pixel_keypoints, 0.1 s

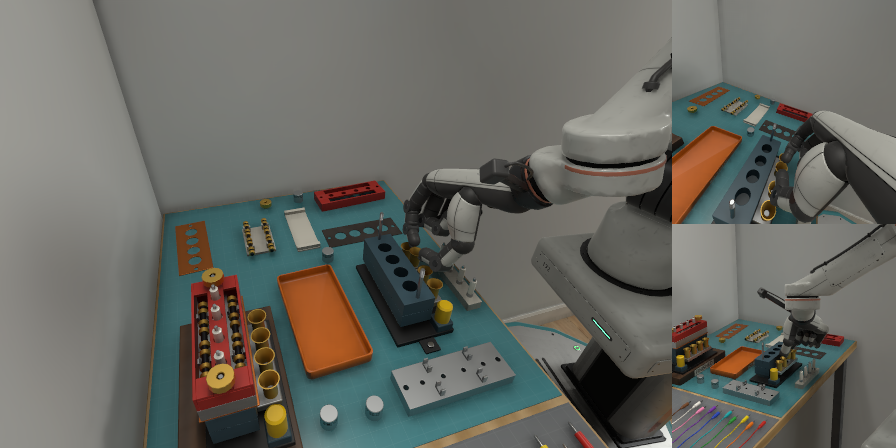R 130 46 601, -35 79 51, -29 -61 74, 4, tips 24 47 155, 26 83 157, 9 63 91, -14 61 81, -31 59 73. Base. Camera 462, 1 -81 -59

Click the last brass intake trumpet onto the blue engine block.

R616447498582547503577535497t500504498i500495497m500500500r500500499l501500500 B500500500
